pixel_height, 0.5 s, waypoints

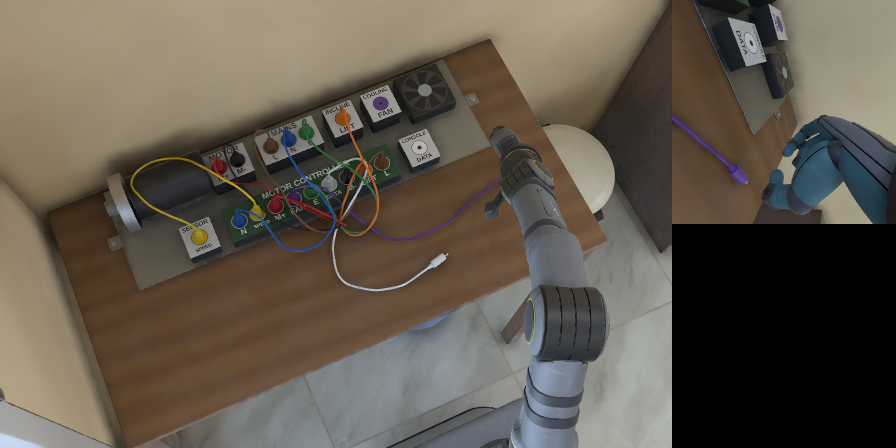R 297 1357 639, 41 89 22, -42 -3 91, 11, tips 15 23 90, 14 56 91, 5 36 62. Base. Camera 1424, -1 94 35, 100 1 0

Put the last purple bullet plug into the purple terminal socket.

R514167000498479495499t500500500i500500500m500500500
